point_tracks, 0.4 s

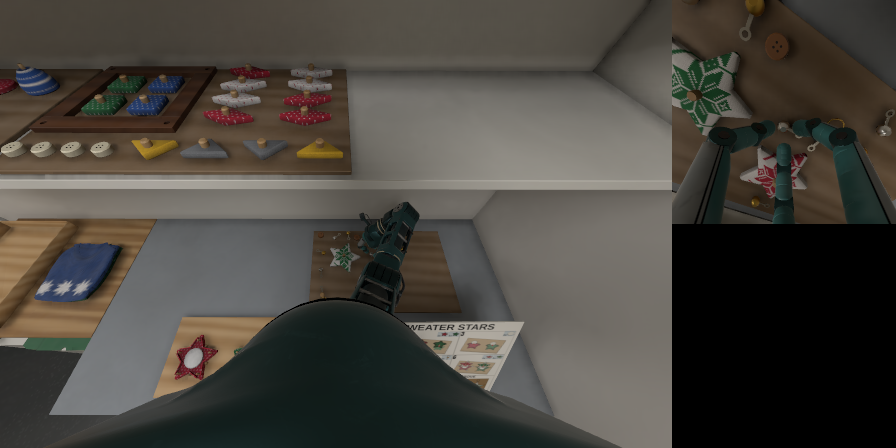R 143 104 880, 0 57 82, 100 -1 1, 25, tips 0 -21 152, 18 10 152, -18 10 152. Base. Camera 832, 0 -56 -83
0: (376.1, 233.4, 0.781)
1: (365.8, 249.6, 0.880)
2: (377.2, 249.5, 0.880)
3: (0.000, -0.021, 0.152)
4: (0.018, 0.010, 0.152)
5: (-0.018, 0.010, 0.152)
base: (0.000, 0.000, 0.000)

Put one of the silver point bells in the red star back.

0: (375.2, 237.2, 0.798)
1: (365.2, 252.5, 0.897)
2: (376.4, 252.5, 0.897)
5: (-0.017, 0.011, 0.152)
